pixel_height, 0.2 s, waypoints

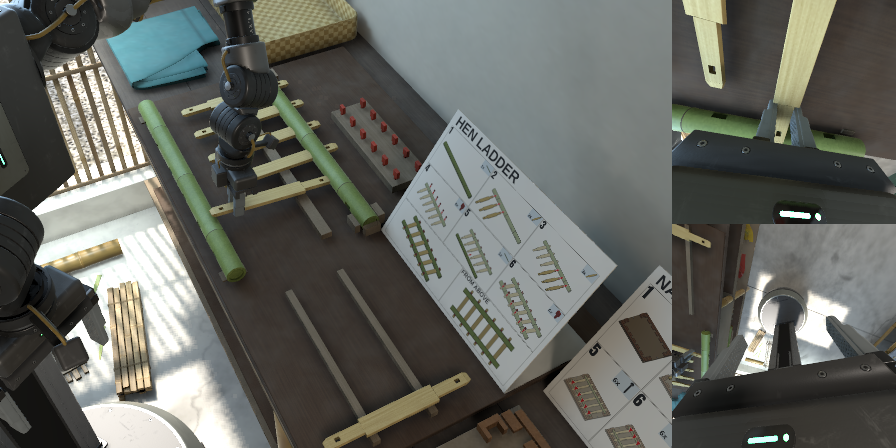R -295 669 388, 0 100 0, -48 0 -88, 110. L -202 1041 1000, -9 99 -4, 46 0 -89, 19. Base. Camera 1092, 0 74 67, 100 0 0

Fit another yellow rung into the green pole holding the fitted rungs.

R059375423 L241205044502500496481
